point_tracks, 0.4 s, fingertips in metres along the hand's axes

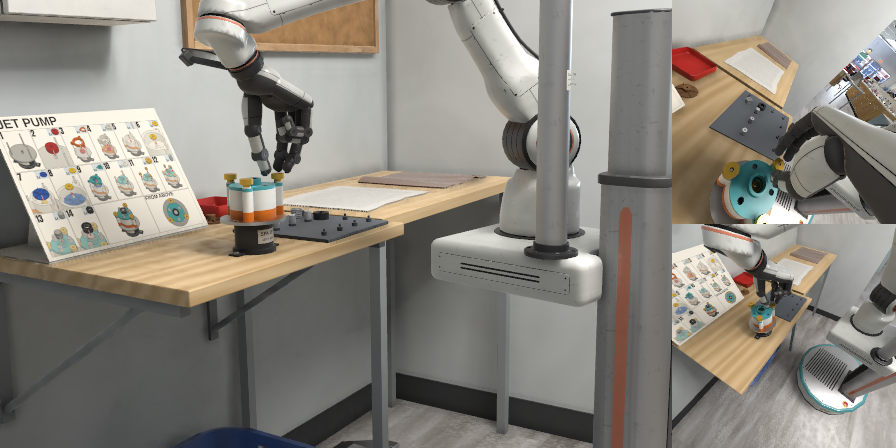R -118 -116 1555, 4 98 21, 63 -18 76, 25, tips 21 43 176, 33 90 178, 9 90 178, -14 57 93, -30 55 84. Base. Camera 1174, -2 -98 -18
0: (269.8, 98.9, 1.530)
1: (264.8, 163.8, 1.537)
2: (281.1, 160.8, 1.572)
3 thumb: (0.021, 0.043, 0.176)
4 index: (0.033, 0.090, 0.178)
5 middle: (0.009, 0.090, 0.178)
6 ring: (-0.014, 0.057, 0.093)
7 little: (-0.030, 0.055, 0.084)
base: (0.000, 0.000, 0.000)

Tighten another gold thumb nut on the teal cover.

0: (263.7, 90.4, 1.527)
1: (261.5, 155.6, 1.531)
2: (269.6, 152.4, 1.574)
3 thumb: (0.020, 0.043, 0.177)
5 middle: (0.009, 0.091, 0.178)
7 little: (-0.030, 0.056, 0.084)
